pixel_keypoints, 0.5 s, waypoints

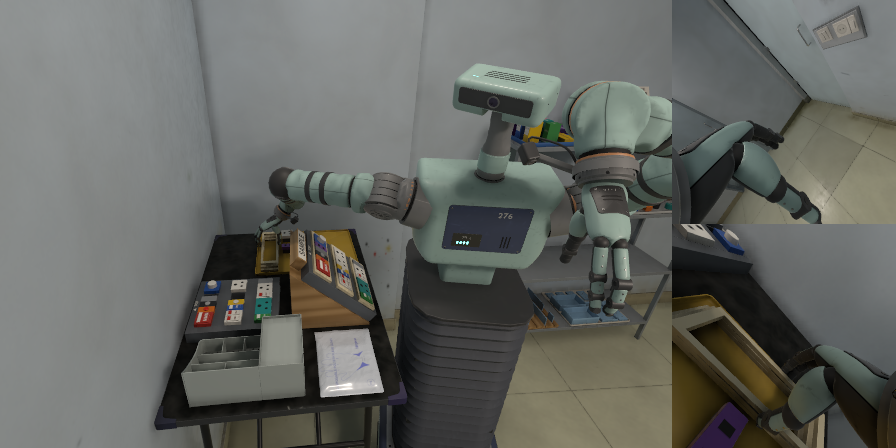R -248 71 1460, -1 88 47, -99 5 -11, 54, tips 13 6 105, 18 72 105, 3 73 105. L 299 66 476, -1 88 47, 12 -47 88, 81, tips 13 10 103, 18 -89 104, 3 -90 105. Base. Camera 783, 1 -88 -47

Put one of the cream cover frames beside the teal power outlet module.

R430473489440516489424518490t502523497i500485499m500491499 L776444500727547500762620500 B500500500
